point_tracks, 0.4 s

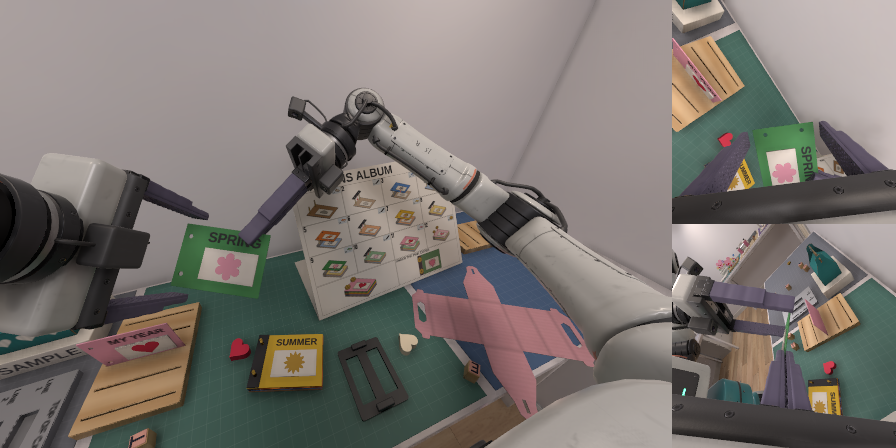R -123 16 339, -64 75 -16, 0 20 98, 1. L -211 43 325, 0 20 98, 14 -97 20, 106. Base. Head -26 36. Camera 1264, 0 -81 -58
0: (305.0, 175.1, 0.358)
1: (248.1, 232.9, 0.329)
2: (253.2, 235.2, 0.349)
10: (99.8, 243.4, 0.208)
11: (196.2, 210.4, 0.338)
12: (172.0, 299.9, 0.313)
base: (0.000, 0.000, 0.000)
head: (-0.449, 0.620)

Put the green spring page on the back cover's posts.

0: (305.2, 175.1, 0.358)
1: (248.4, 233.0, 0.329)
2: (253.3, 235.1, 0.349)
10: (99.8, 242.9, 0.208)
11: (194.4, 217.6, 0.336)
12: (174.2, 291.4, 0.315)
